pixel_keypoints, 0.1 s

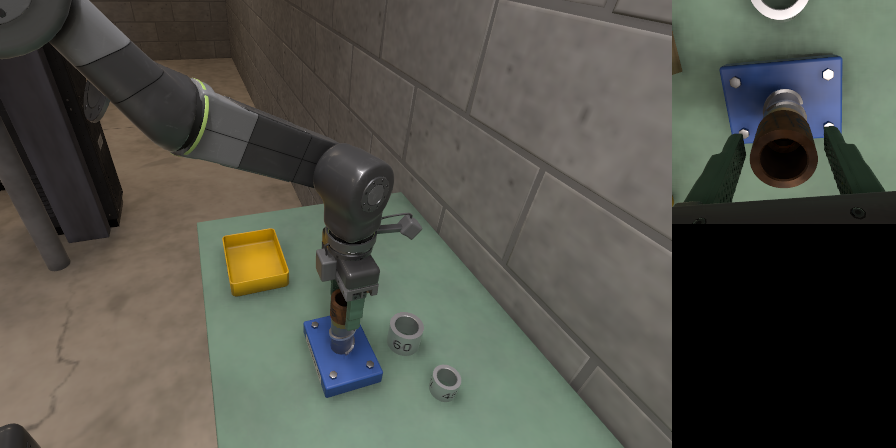R 14 128 612, -5 80 60, 33 58 -75, 61. Camera 600, 5 -80 -60

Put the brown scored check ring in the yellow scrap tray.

R513531499502601484514639516
